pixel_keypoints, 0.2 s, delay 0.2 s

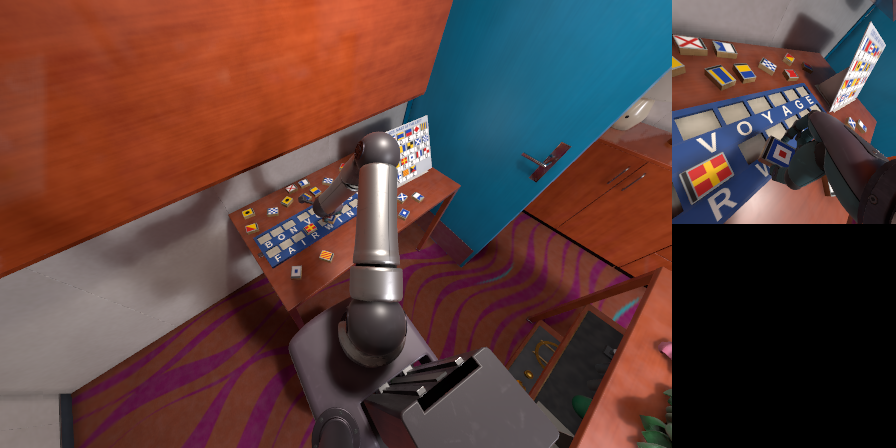R -32 -34 1045, -6 57 82, 37 -75 55, 23, tips 15 20 124, 15 72 125, 7 45 63, -10 43 56, -22 42 51. Base. Camera 901, 0 -59 -81

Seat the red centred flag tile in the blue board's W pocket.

R488457517489487516488481508t501513497i502488498m500500500r500500500l501499500
